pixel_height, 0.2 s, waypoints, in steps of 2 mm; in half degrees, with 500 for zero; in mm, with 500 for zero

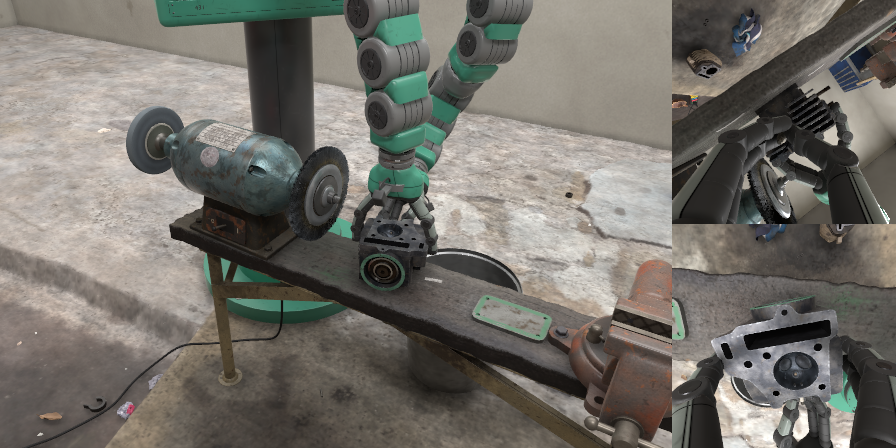R 101 548 824, 2 100 -1, -92 2 40, 121, tips 0 -71 146, 12 66 147, -12 69 147. L 122 581 916, -26 26 -93, 70 -61 -36, 0, tips 0 8 145, 12 0 144, -12 -9 147. Camera 1059, 0 53 85, 100 0 0

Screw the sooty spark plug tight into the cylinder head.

R393235257500499500486t500527505i500478503m500478504 L398225239500500500506t500507499i500492500m500494499
